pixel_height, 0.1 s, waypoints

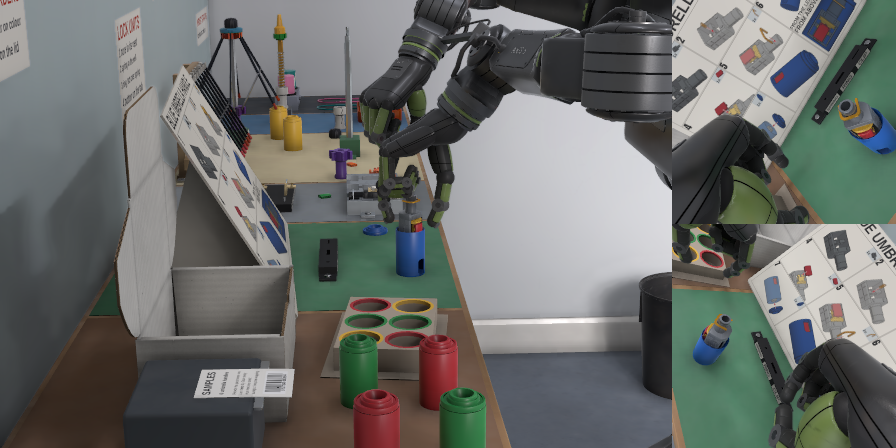R 80 350 1561, 1 100 0, -76 1 -65, 0, tips 17 38 106, 19 56 107, 6 43 74, -10 40 66, -21 39 59. L 84 377 1343, -7 99 -13, 94 2 -34, 26, tips 15 -18 124, 16 -75 126, 6 -43 74, -10 -41 66, -21 -39 59. Base. Camera 486, -1 28 96, 100 2 0

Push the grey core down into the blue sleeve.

R405185119500516500501t500500500i500500500m500500500r500500500l500500500 L409231091490550508501t500500500i500499500m500500500l500500500 B500499500
